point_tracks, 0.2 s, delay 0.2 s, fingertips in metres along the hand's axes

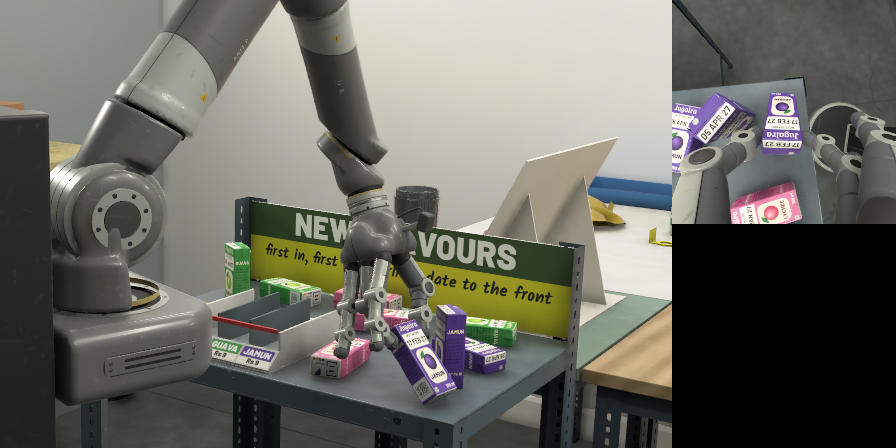R 96 152 1609, 26 96 -10, -67 10 -73, 46, tips 0 -38 176, 30 95 176, 0 31 178, -30 102 174. Base. Camera 560, 3 -98 -20
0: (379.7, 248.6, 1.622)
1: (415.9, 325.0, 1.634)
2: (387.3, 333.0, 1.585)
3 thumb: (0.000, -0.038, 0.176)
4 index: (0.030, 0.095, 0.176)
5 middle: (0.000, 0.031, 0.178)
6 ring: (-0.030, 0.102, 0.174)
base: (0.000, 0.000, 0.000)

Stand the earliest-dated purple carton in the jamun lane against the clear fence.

0: (377.9, 238.4, 1.620)
1: (410.9, 315.8, 1.627)
2: (388.4, 321.9, 1.591)
3 thumb: (0.000, -0.024, 0.173)
4 index: (0.030, 0.096, 0.176)
5 middle: (0.000, 0.011, 0.172)
6 ring: (-0.030, 0.108, 0.170)
